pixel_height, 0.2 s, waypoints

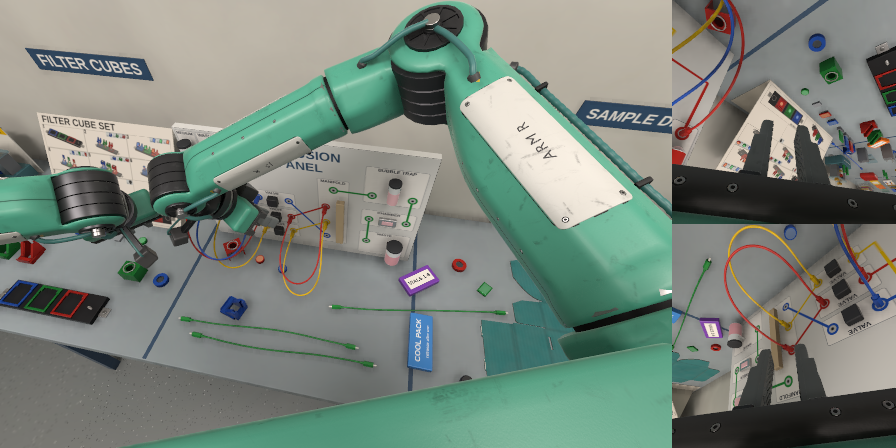R -139 480 403, 41 82 40, -70 0 72, 22. L -389 480 383, -29 84 47, -84 1 -54, 22. Base. Camera 760, 0 78 63, 100 0 0

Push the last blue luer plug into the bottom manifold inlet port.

R266217279 L137224279 B518543500
